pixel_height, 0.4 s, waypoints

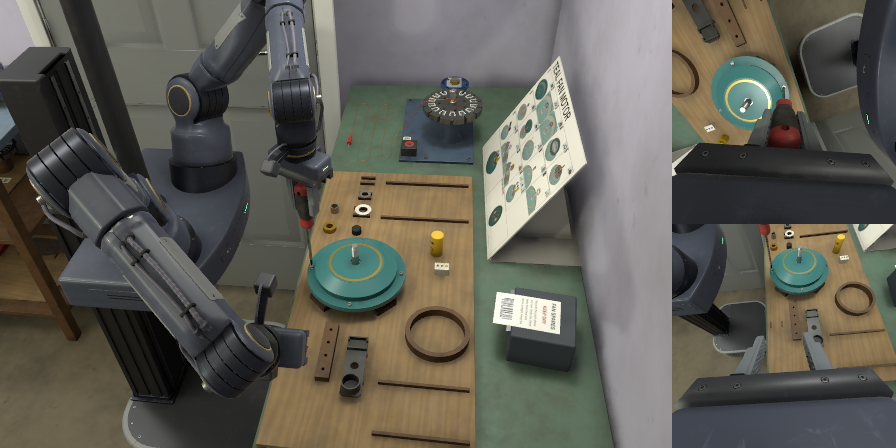R -129 745 594, 12 71 70, 99 0 -16, 50. L -107 750 910, 0 100 -1, -82 0 57, 31. Base. Camera 958, -4 66 75, 100 6 0

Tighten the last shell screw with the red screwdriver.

R282336212500500500500 L302204209500397500469 B500500500
